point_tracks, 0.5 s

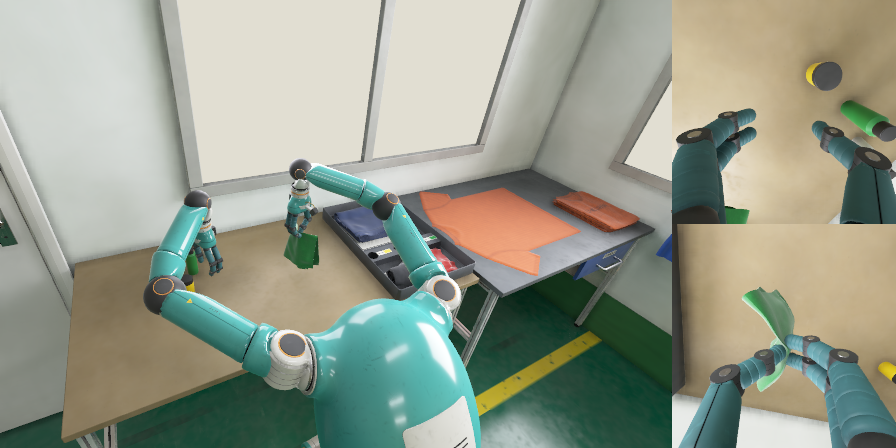R -128 27 1234, -8 84 54, -68 36 -65, 0, tips 0 -6 143, 12 9 145, -12 8 145. L -419 132 1164, -8 83 55, -75 -41 51, 62, tips 0 40 146, 12 -38 147, -12 -39 147. Base. Camera 1727, 8 -83 -55
0: (298.8, 200.7, 1.169)
1: (300.1, 229.8, 1.240)
2: (295.8, 232.0, 1.227)
3: (0.000, -0.006, 0.143)
4: (0.012, 0.009, 0.145)
5: (-0.012, 0.008, 0.145)
10: (201.9, 233.5, 1.098)
11: (199.6, 257.7, 1.185)
12: (213.8, 269.5, 1.143)
13: (0.000, 0.040, 0.146)
14: (0.012, -0.038, 0.147)
15: (-0.012, -0.039, 0.147)
base: (0.000, 0.000, 0.000)

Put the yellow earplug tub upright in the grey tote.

0: (298.8, 200.7, 1.168)
1: (300.2, 229.8, 1.240)
2: (295.9, 232.0, 1.227)
3: (0.000, 0.011, 0.134)
4: (0.012, -0.006, 0.138)
5: (-0.012, -0.006, 0.139)
10: (181.1, 235.1, 1.091)
11: (178.3, 259.4, 1.177)
12: (195.7, 271.4, 1.136)
13: (0.000, 0.045, 0.146)
14: (0.012, -0.043, 0.147)
15: (-0.012, -0.044, 0.147)
